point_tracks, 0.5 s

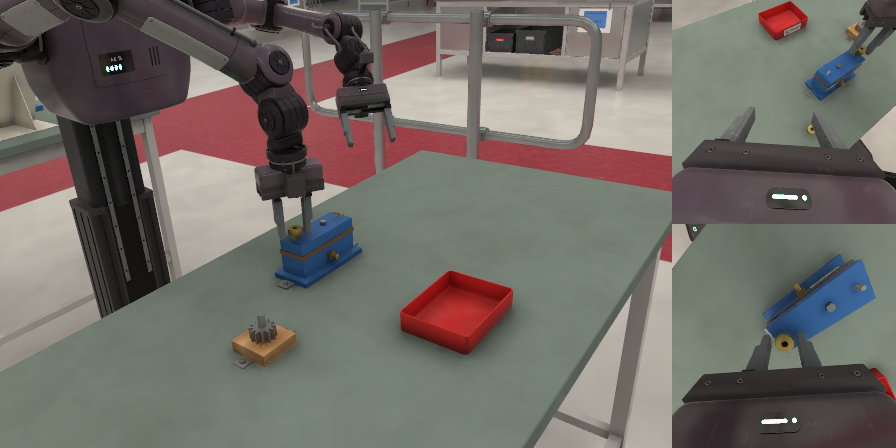R -75 8 1071, 6 90 42, 94 -19 28, 37. L 76 -185 1282, 18 92 -34, -98 14 -15, 82. Base. Camera 552, -6 -91 -42
0: (287.1, 164.6, 1.020)
1: (278.2, 230.8, 1.063)
2: (308.5, 224.7, 1.079)
10: (359.2, 89.8, 1.323)
11: (347.1, 139.9, 1.275)
12: (393.0, 134.4, 1.290)
base: (0.000, 0.000, 0.000)

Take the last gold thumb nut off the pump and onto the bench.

0: (287.4, 164.3, 1.021)
1: (281.3, 224.6, 1.086)
2: (306.8, 230.4, 1.056)
10: (359.1, 89.8, 1.323)
11: (347.0, 139.8, 1.275)
12: (392.9, 134.3, 1.290)
